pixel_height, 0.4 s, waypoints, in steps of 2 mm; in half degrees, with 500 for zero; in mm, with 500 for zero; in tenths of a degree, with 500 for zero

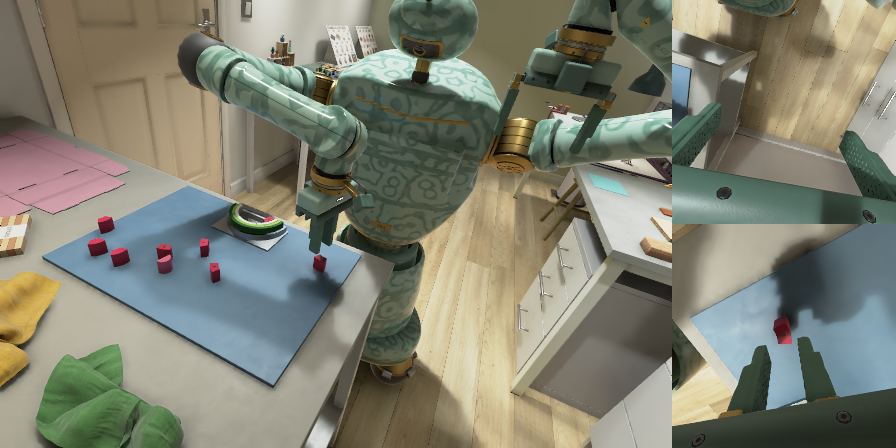R 29 387 515, 0 100 0, -62 0 -78, 26. L 355 141 545, 0 100 0, 94 0 -34, 110. Base. Camera 1218, 8 55 83, 99 -15 0

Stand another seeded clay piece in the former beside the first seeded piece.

R319253402500500500500 L537135538 B500500500
